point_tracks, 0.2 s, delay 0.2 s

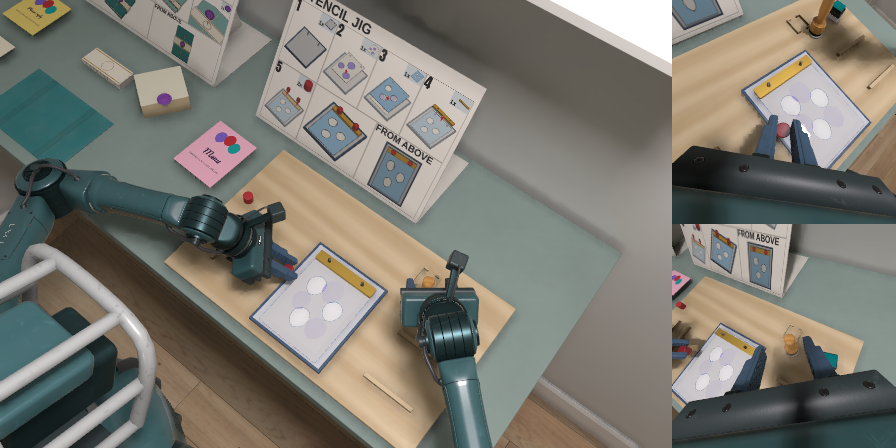R 153 101 1117, 0 -24 97, 100 -1 0, 52. L -82 77 1209, 58 41 70, 2 86 -52, 19. Base. Camera 1151, 4 -51 -86
0: (439.8, 311.9, 1.000)
1: (406.7, 285.4, 1.117)
2: (450.8, 285.2, 1.117)
10: (242.0, 240.4, 1.124)
11: (288.1, 276.7, 1.199)
12: (288.4, 257.2, 1.219)
base: (0.000, 0.000, 0.000)

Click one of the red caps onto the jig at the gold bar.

0: (456.3, 328.6, 0.980)
1: (432.8, 289.1, 1.095)
2: (477.3, 299.6, 1.089)
10: (297.7, 244.5, 1.117)
11: (341.1, 276.3, 1.196)
12: (339.8, 261.5, 1.211)
